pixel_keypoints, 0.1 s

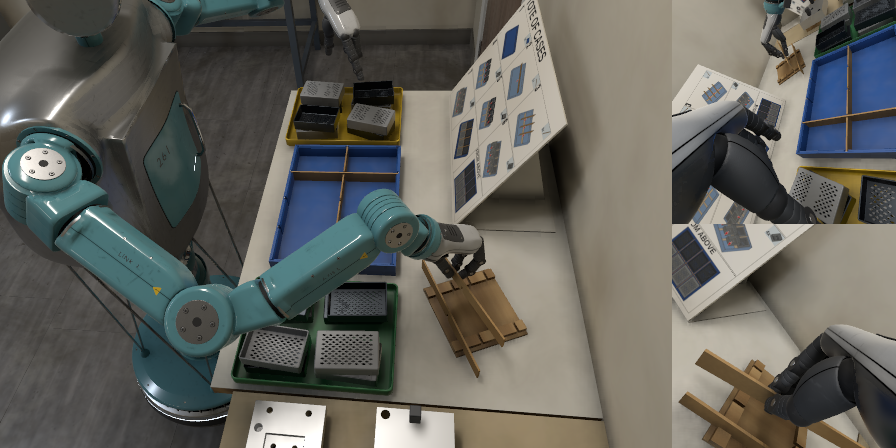R 198 75 890, 16 62 77, 96 -28 3, 0, tips 15 37 125, 21 50 125, 4 54 125. L 17 -334 1110, 9 64 76, -55 -61 57, 72, tips 15 12 123, 16 -105 124, 6 -44 74. Base. Camera 826, -8 -64 -76

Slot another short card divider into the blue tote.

R593477512587548511601540513t501509497i500498499m500498499 L503176500496245498519272502t500500500i500500500m500500500 B500500500
